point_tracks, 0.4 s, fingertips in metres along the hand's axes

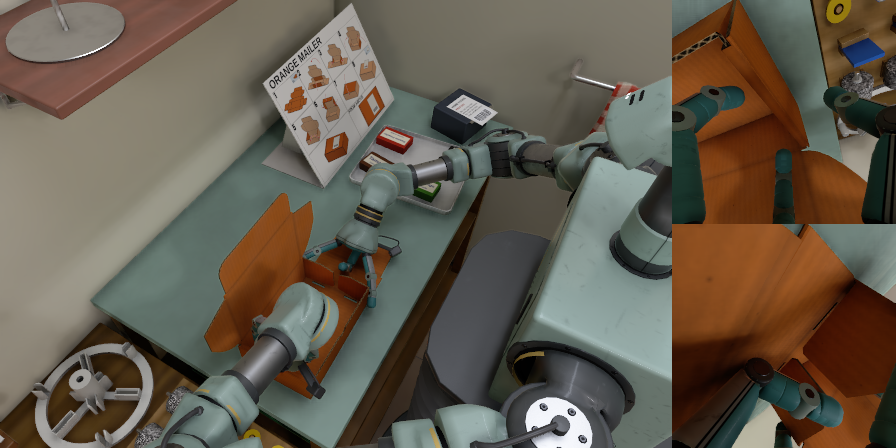R 6 134 1108, -39 92 9, -29 -2 -96, 142, tips 0 36 93, 88 47 136, -97 55 128. L -114 242 911, -30 48 83, -40 72 -56, 78, tips 0 47 147, 41 -23 147, -40 -24 147. Base. Camera 933, -1 -64 -76
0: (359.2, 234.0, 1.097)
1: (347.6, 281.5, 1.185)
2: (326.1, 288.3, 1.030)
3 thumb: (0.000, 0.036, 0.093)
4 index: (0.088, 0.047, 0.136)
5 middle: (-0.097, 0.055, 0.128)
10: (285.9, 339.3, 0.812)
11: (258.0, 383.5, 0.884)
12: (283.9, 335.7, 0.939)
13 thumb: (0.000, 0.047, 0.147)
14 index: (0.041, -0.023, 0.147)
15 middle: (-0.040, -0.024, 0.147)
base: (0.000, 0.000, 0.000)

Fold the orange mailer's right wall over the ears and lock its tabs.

0: (359.2, 238.0, 1.110)
1: (347.3, 286.2, 1.191)
2: (327.4, 291.0, 1.044)
3 thumb: (0.000, 0.030, 0.102)
4 index: (0.088, 0.048, 0.137)
10: (277.2, 317.8, 0.812)
11: (260.2, 372.0, 0.878)
12: (288.6, 327.0, 0.935)
13 thumb: (0.000, 0.048, 0.147)
15 middle: (-0.040, -0.023, 0.147)
